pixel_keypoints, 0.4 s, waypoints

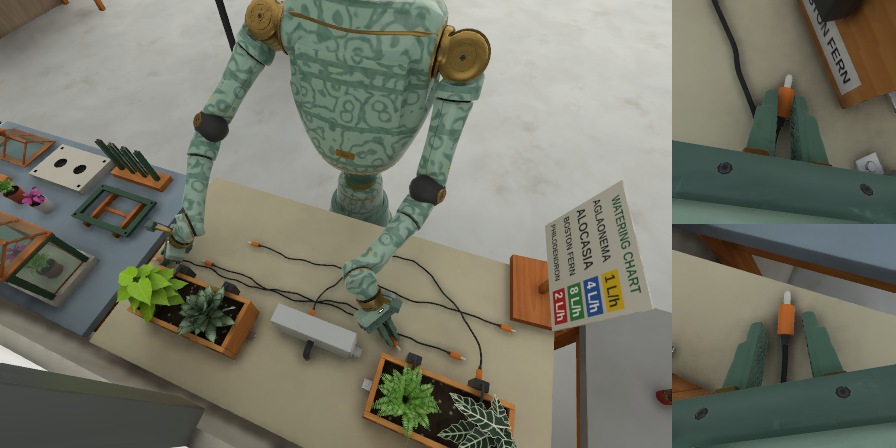R -550 109 1014, -66 51 56, -18 -82 54, 33. L 149 306 847, 44 85 29, -78 52 -33, 13. Base. Camera 902, -4 -54 -84

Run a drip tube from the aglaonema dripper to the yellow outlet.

R341522501326560500328538500 L536617500552673502557665498 B500500500
